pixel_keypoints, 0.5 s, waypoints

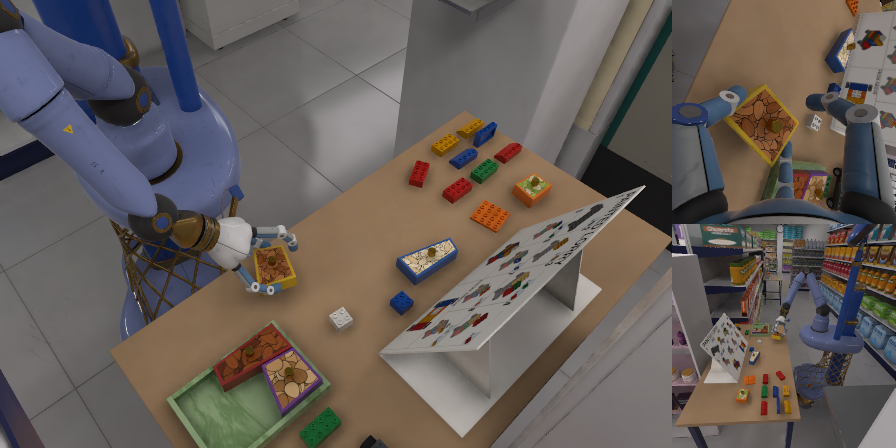R -107 62 966, 69 29 67, 56 37 -74, 81, tips 0 -54 146, 31 18 145, -46 30 147. Base. Camera 873, 0 -62 -78

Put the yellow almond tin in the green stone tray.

R384507446437541425441584421t500511499i499500500m510485498
